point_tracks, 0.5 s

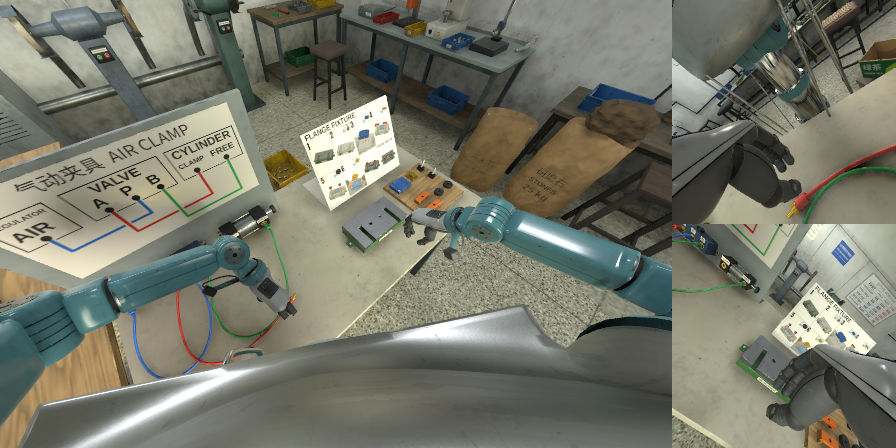R 228 37 643, 0 56 83, -58 -68 46, 20, tips 15 29 124, 24 64 125, 6 65 125. L -153 226 610, -2 55 83, -84 -46 28, 20, tips 15 -29 124, 24 -65 125, 6 -65 125. Base. Camera 716, 0 -56 -83
0: (429.1, 210.7, 0.544)
1: (419.7, 241.0, 0.634)
2: (409.4, 231.1, 0.652)
3: (0.015, 0.029, 0.124)
4: (0.024, 0.064, 0.125)
5: (0.006, 0.065, 0.125)
10: (268.9, 293.4, 0.510)
11: (273.1, 302.0, 0.616)
12: (284.5, 310.4, 0.604)
13: (0.015, -0.029, 0.124)
14: (0.024, -0.065, 0.125)
15: (0.006, -0.065, 0.125)
base: (0.000, 0.000, 0.000)

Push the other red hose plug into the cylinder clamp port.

0: (429.1, 210.7, 0.544)
1: (419.7, 241.0, 0.634)
2: (409.4, 231.2, 0.652)
10: (279.9, 279.4, 0.541)
11: (282.7, 288.9, 0.648)
12: (292.8, 298.6, 0.634)
15: (0.007, -0.065, 0.125)
